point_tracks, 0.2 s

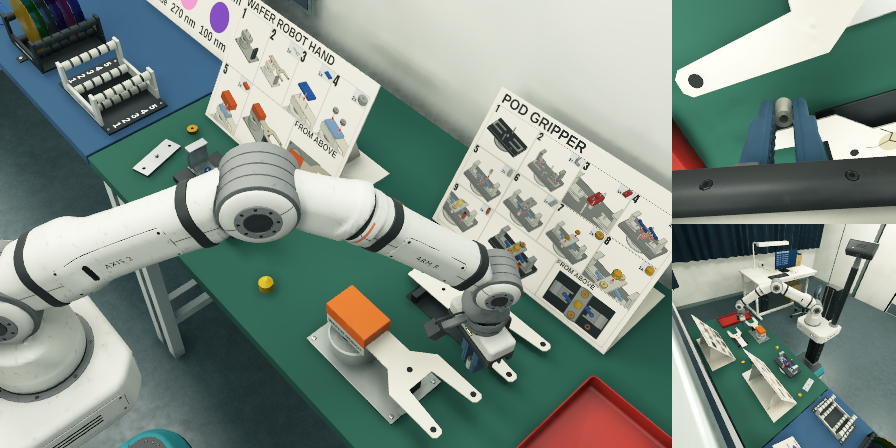R 224 223 1208, 0 65 76, -46 -68 58, 13. Base. Camera 1142, 0 -65 -76
0: (482.3, 318.7, 1.117)
1: (477.1, 366.8, 1.199)
2: (465.8, 351.1, 1.218)
base: (0.000, 0.000, 0.000)

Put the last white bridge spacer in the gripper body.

0: (462.6, 293.4, 1.110)
1: (456.3, 340.6, 1.195)
2: (450.0, 331.0, 1.207)
